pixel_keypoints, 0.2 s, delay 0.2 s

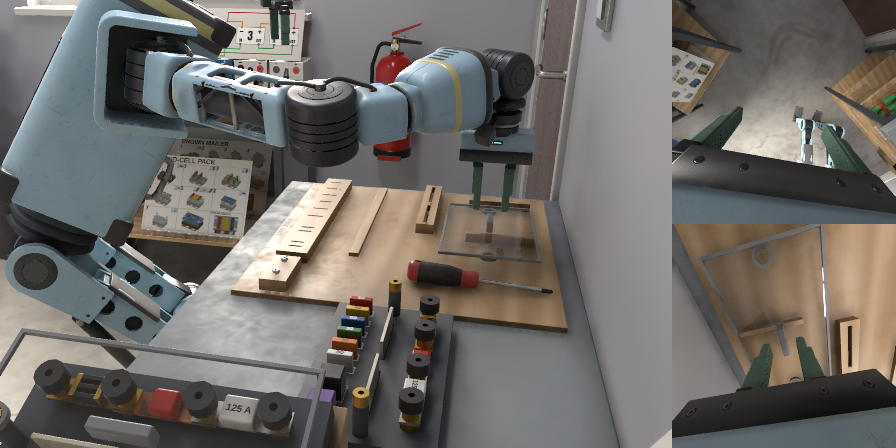R 254 -36 1060, 0 92 38, -97 -8 21, 34. L -146 -487 1688, 0 92 39, 30 37 -88, 110. Base. Camera 1255, 0 -92 -39

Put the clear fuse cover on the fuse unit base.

R658388514668495514635491513 L442150500 B500500500
